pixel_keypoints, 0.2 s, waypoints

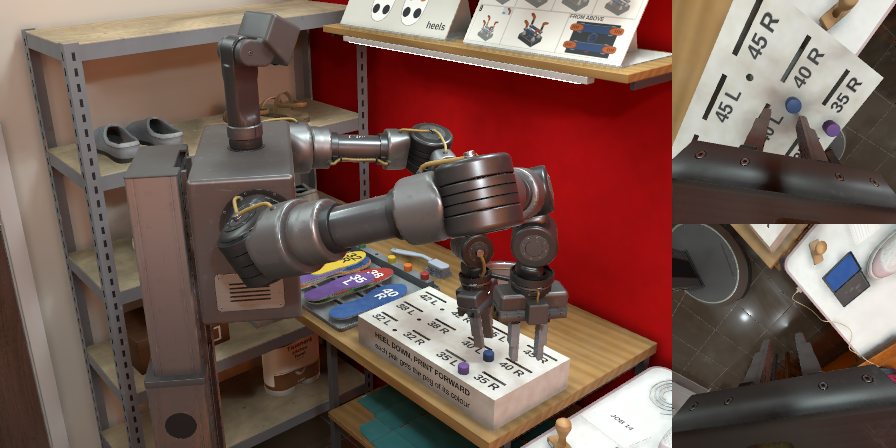R 320 215 1264, 3 92 39, 100 -6 6, 32. L 319 245 1622, 18 94 28, -57 33 -75, 36. Base. Camera 1722, -4 -92 -39

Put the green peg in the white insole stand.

R692593500673689500702686500 L629574522631658520641638524 B500500500
